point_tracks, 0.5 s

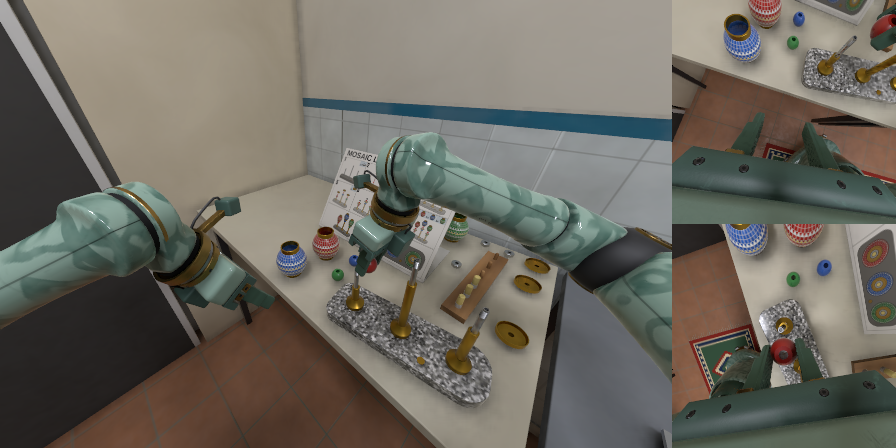R 62 76 429, -17 72 68, 73 -37 58, 32. L -139 115 382, 31 53 79, 78 33 -53, 54. Base. Head -8 32. Camera 461, 0 -85 -53
0: (388.4, 216.4, 0.348)
1: (358.5, 269.2, 0.414)
2: (376.0, 256.4, 0.444)
10: (198.0, 262.5, 0.288)
11: (267.1, 301.4, 0.363)
12: (241.8, 280.4, 0.402)
base: (0.000, 0.000, 0.000)
head: (-0.139, 0.559)

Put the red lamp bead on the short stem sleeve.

0: (377.7, 214.3, 0.363)
1: (352.0, 264.5, 0.431)
2: (366.2, 254.6, 0.456)
10: (198.1, 262.5, 0.288)
11: (267.2, 301.3, 0.363)
12: (241.8, 280.3, 0.402)
